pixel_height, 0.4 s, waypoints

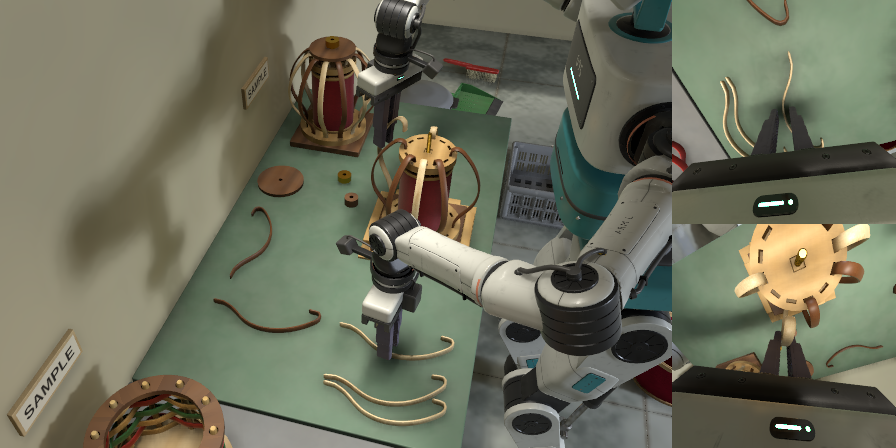R 89 775 1087, -4 100 5, -72 1 -70, 11. L 83 929 699, 1 100 0, 43 0 90, 21. Base. Camera 958, 0 68 73, 100 1 0

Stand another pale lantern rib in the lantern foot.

R388144174500500500489 L386350014500500500500 B500500500
